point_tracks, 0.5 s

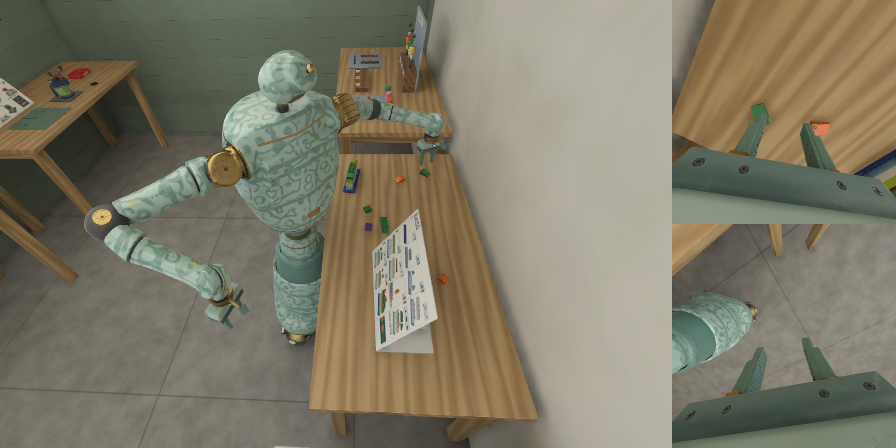R -316 288 976, 3 67 74, -34 70 -62, 50. L 442 -307 1541, 3 67 74, -94 27 -21, 49. Base. Camera 1087, -3 -67 -74
0: (221.5, 296.5, 0.888)
1: (239.1, 306.0, 0.998)
2: (226.7, 326.0, 0.955)
10: (430.0, 139.0, 1.453)
11: (419.0, 161.9, 1.534)
12: (431.4, 158.7, 1.549)
base: (0.000, 0.000, 0.000)

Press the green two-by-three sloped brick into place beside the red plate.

0: (221.6, 296.5, 0.888)
1: (239.2, 306.0, 0.998)
2: (226.8, 326.0, 0.955)
10: (429.0, 144.6, 1.552)
11: (421.7, 167.6, 1.624)
12: (428.4, 161.0, 1.658)
